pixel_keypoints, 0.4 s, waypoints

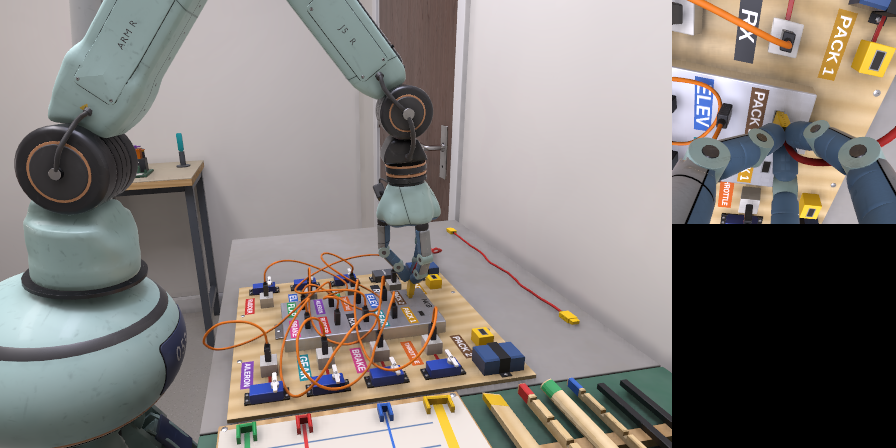R 120 77 708, 10 94 33, 99 -5 -16, 3, tips 0 -8 148, 9 5 148, -9 6 147. Base. Camera 367, -4 -95 -31

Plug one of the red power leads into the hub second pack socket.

R572472506565579503577580504t500499499i494498496m505493498 B500500500
